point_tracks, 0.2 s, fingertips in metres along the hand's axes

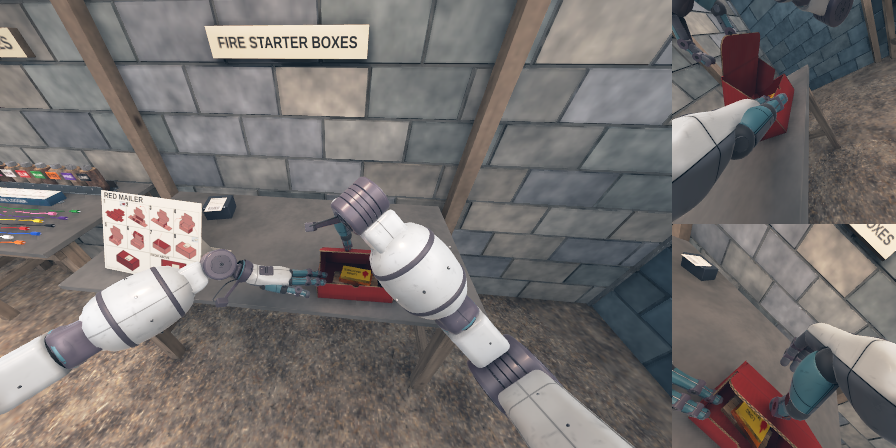R 26 30 658, 8 66 75, -13 -74 66, 60, tips 21 18 153, 30 99 155, 6 99 154. L -154 241 740, 24 72 65, -94 35 -4, 38, tips 72 -128 91, 39 -182 114, 6 -191 124. Base. Camera 1457, 0 -78 -62
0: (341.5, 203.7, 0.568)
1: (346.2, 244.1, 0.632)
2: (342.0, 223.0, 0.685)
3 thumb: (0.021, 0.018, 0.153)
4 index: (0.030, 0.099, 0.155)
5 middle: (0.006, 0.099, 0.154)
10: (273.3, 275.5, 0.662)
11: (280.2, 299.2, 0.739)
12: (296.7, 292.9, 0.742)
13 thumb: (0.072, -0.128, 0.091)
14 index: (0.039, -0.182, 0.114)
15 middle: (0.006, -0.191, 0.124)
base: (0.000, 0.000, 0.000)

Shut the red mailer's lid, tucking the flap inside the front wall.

0: (341.0, 214.6, 0.567)
1: (345.9, 254.3, 0.630)
2: (341.6, 232.1, 0.684)
3 thumb: (0.021, 0.017, 0.154)
10: (274.3, 276.4, 0.666)
11: (282.3, 299.4, 0.742)
12: (294.6, 294.8, 0.745)
13 thumb: (0.071, -0.128, 0.091)
14 index: (0.037, -0.176, 0.120)
15 middle: (0.006, -0.189, 0.126)
